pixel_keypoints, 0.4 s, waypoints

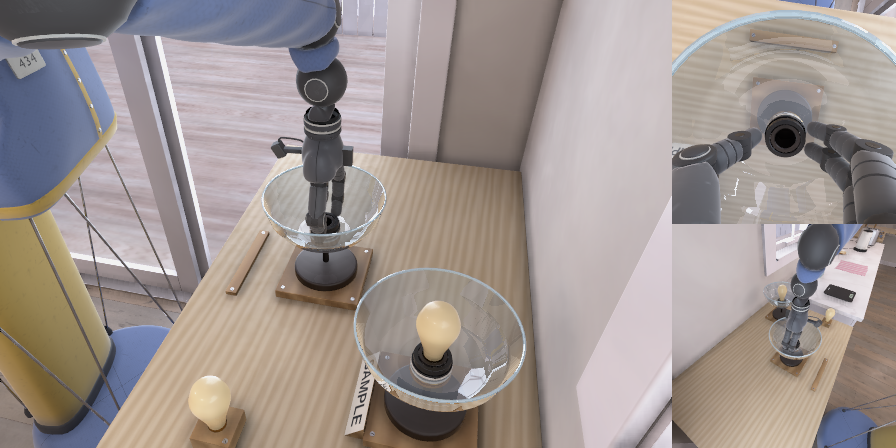R -21 -10 916, 0 78 63, 18 -62 76, 57, tips 0 -41 177, 15 39 178, -15 39 178. Base. Camera 713, -1 -78 -63

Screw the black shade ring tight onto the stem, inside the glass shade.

R487406501501508504476474498t500500500i500500500m500500500
